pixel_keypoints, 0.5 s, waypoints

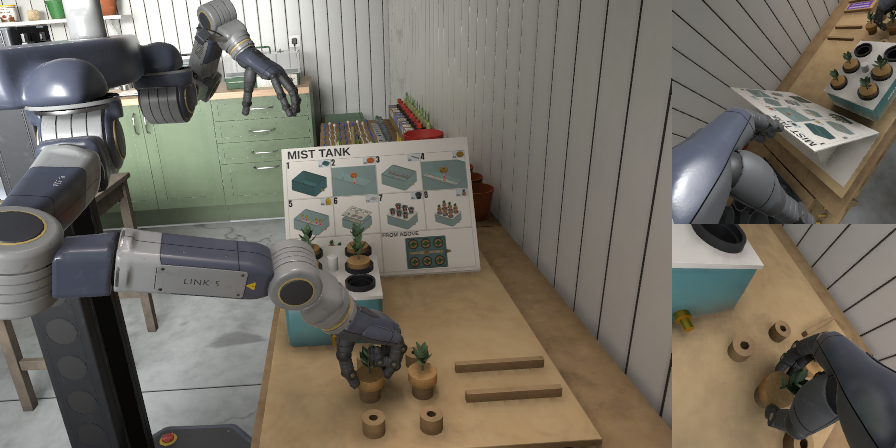R 50 223 804, 6 93 37, 86 -23 45, 37, tips 15 21 124, 24 73 125, 6 73 125, -10 40 61, -21 40 55. L -154 -256 1220, 6 93 36, -91 -9 40, 96, tips 15 12 123, 21 -106 124, 4 -106 125, -13 -107 122, -28 -104 102. Base. Camera 560, -6 -93 -37

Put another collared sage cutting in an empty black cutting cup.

R526539495517656500541643492t500510498i499495499m500495499r500501496l500501497 L425248500410330500454330500 B500500500
